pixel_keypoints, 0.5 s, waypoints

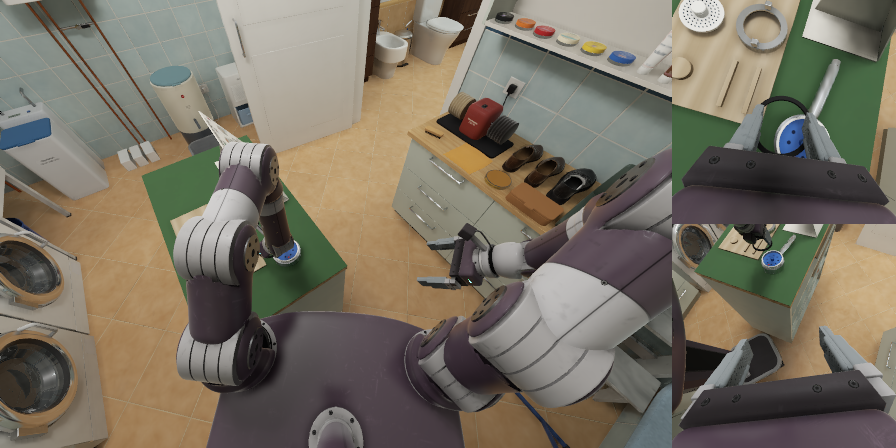R 235 98 629, -61 15 78, 40 -79 46, 94. L -242 73 884, -39 10 91, 74 -55 38, 55. Base. Camera 871, 0 -55 -83

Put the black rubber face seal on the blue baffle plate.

R641554499586587500596529499 L451530525457523525436540528 B500499500
